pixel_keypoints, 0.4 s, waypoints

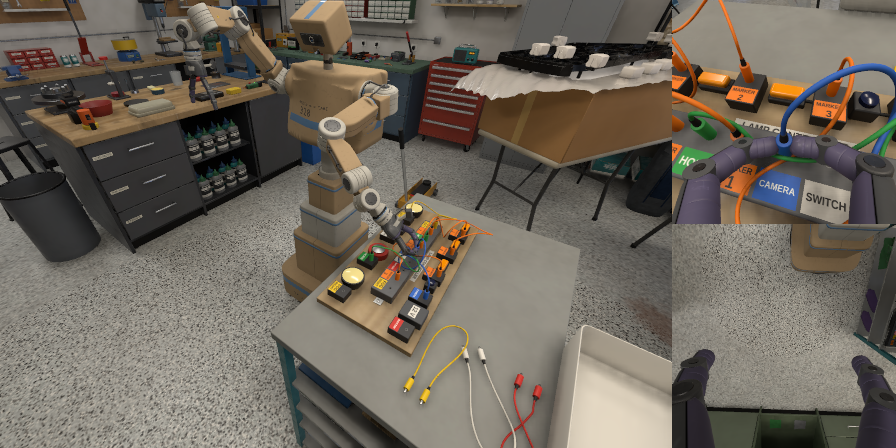R -512 -470 1162, -2 81 59, 80 37 -48, 126, tips 0 -74 146, 0 74 147. L 265 83 970, 73 66 18, -34 58 -74, 7, tips 0 13 130, 0 -11 132. Base. Camera 1551, 0 -80 -60

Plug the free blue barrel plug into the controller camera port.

R360267500357313500379323500i500500500 L555499499580538503581533496t500479484i500532473 B500500500
